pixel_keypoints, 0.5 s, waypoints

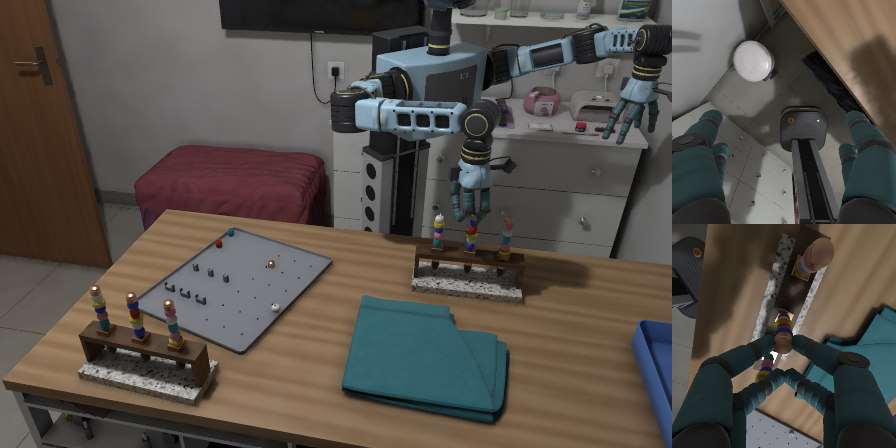R 288 -19 1212, 0 85 52, 17 51 -84, 11, tips 18 -14 130, 19 13 130, -19 7 128, -19 -5 128. L 729 -231 1372, 0 85 52, -84 29 -47, 112, tips 19 66 131, 19 -66 131, -19 -66 131, -19 66 131. Base. Camera 1657, 0 -85 -52

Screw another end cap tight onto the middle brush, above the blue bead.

R639405514635477506629480522t500510496i500485494m500493497r500507497 L804289500774369500805352500 B500500500
